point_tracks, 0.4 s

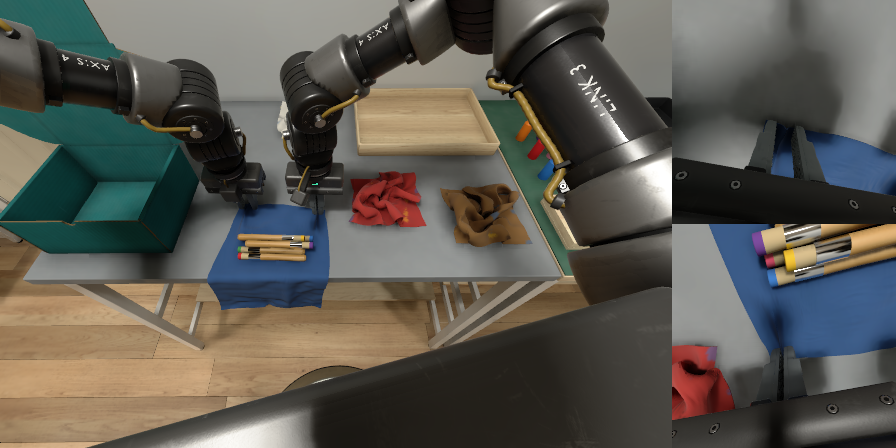R -41 -36 637, 0 57 82, -100 -3 1, 3. L -203 -48 644, 0 46 89, 100 3 -1, 20. Base. Head -14 55. Camera 515, 0 -57 -82
0: (313.7, 168.6, 0.538)
1: (321.8, 207.4, 0.637)
2: (311.9, 207.1, 0.637)
10: (229.4, 169.7, 0.537)
11: (255.4, 202.5, 0.643)
12: (238.3, 202.1, 0.644)
base: (0.000, 0.000, 0.000)
head: (-0.243, 0.961)

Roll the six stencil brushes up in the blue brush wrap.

0: (313.8, 169.3, 0.540)
1: (322.4, 207.9, 0.638)
2: (311.4, 207.6, 0.639)
10: (231.3, 170.9, 0.539)
11: (255.7, 203.3, 0.646)
12: (241.2, 203.0, 0.647)
